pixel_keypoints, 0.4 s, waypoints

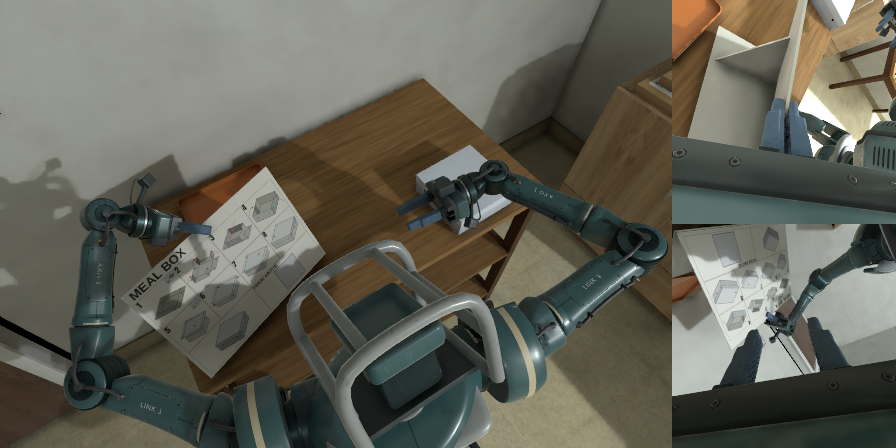R 158 -15 979, -91 42 0, 26 56 -79, 50. L -290 12 976, 76 13 64, 62 16 -77, 3. Base. Camera 1075, -8 -55 -83

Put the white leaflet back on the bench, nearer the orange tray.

R619455500 L335464537388489525386486520 B500500500
